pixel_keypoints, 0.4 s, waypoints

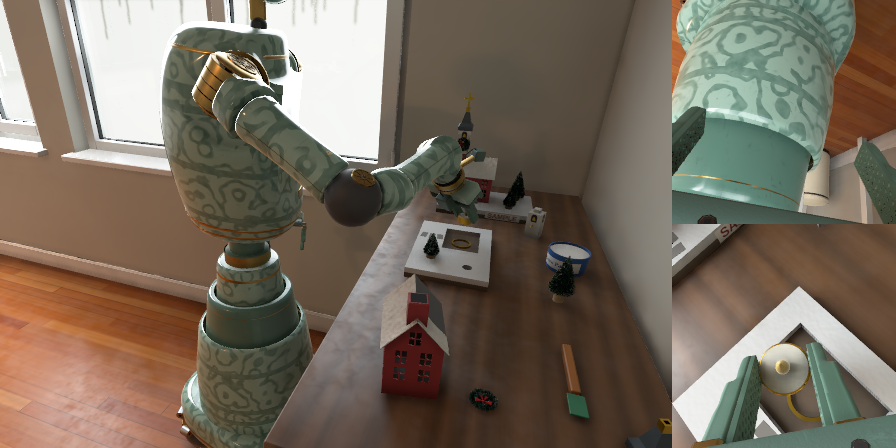R 309 -22 1028, 47 56 68, 62 34 -71, 34. L -179 75 1510, -7 98 -18, 100 5 -7, 110. Base. Camera 1323, 1 -91 -41

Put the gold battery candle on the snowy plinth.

R598450443606493447622504451 L451481500 B500500500
